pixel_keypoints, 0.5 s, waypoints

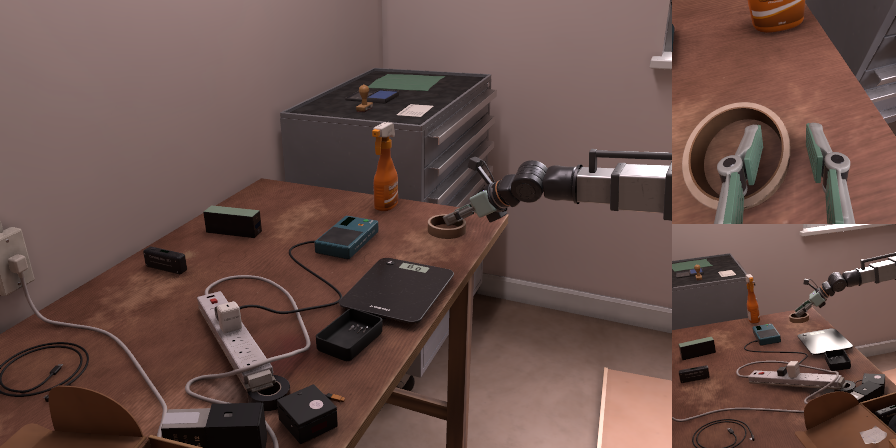R 291 -19 1633, -58 32 75, 68 -33 66, 40. Base. Camera 694, -5 -91 -41

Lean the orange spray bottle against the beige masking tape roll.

R652433491602468484625449500 B500500500
